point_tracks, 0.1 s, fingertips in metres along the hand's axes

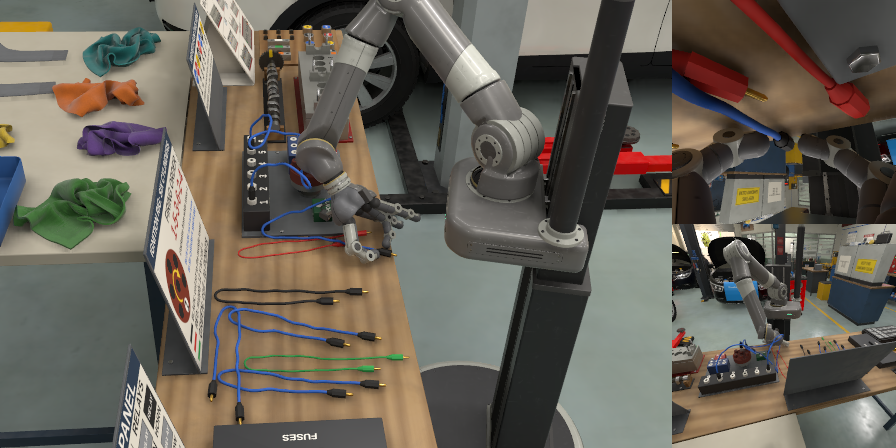R 107 64 1876, 55 82 14, 57 -49 65, 27, tips 0 -26 158, 30 125 157, 0 24 160, -30 125 157. Base. Camera 1171, 3 -80 -60
0: (352.9, 207.6, 1.859)
1: (375.8, 255.9, 1.861)
2: (386.7, 245.4, 1.891)
3 thumb: (0.000, -0.026, 0.158)
4 index: (0.030, 0.125, 0.157)
5 middle: (0.000, 0.024, 0.160)
6 ring: (-0.030, 0.125, 0.157)
base: (0.000, 0.000, 0.000)

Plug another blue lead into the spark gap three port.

0: (352.8, 207.7, 1.859)
1: (376.9, 254.8, 1.864)
2: (385.5, 246.5, 1.888)
3 thumb: (0.000, -0.022, 0.158)
5 middle: (0.000, 0.019, 0.160)
